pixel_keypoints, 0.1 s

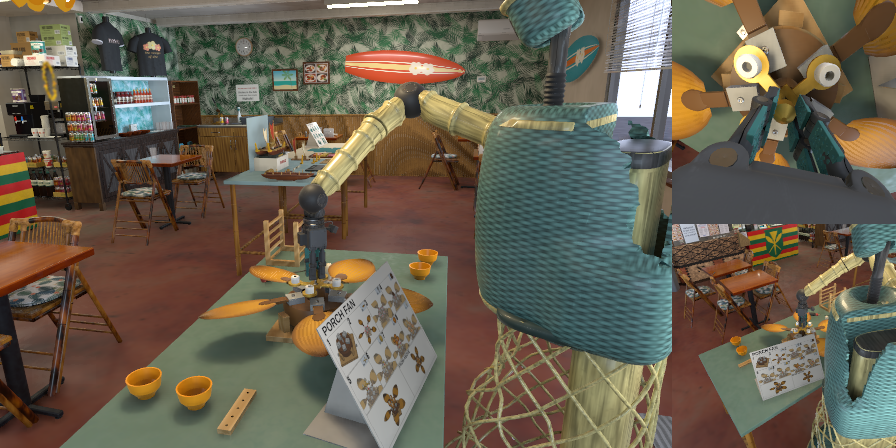R -64 147 1489, 2 96 27, 35 25 -90, 23. Base. Camera 1491, -2 -96 -27

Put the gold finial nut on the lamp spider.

R477518502477571495480575509 B500500500
